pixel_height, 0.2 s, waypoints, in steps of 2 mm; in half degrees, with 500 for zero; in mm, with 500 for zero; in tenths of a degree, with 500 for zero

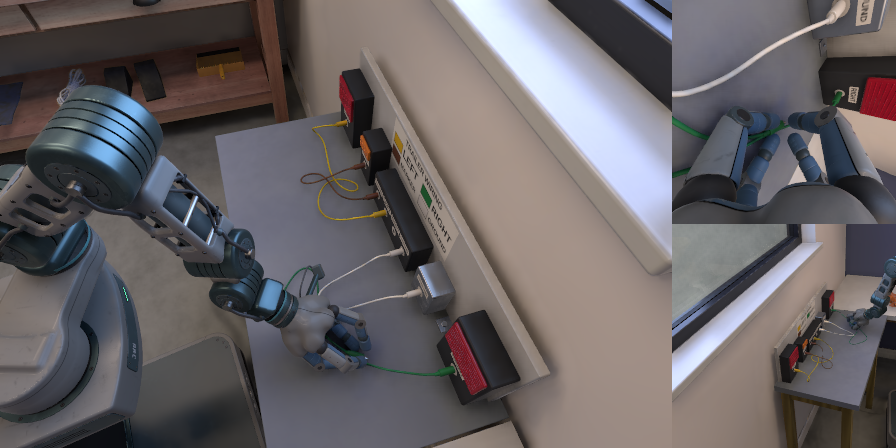R 37 730 189, 74 63 -24, 20 -55 -81, 22, tips 0 -21 157, 21 0 157, 0 21 157, -21 0 157. Base. Camera 1556, 0 84 54, 100 0 0

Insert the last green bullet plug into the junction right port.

R353351413500500500499t500500500i497500499m500497499r503500499 B500500500
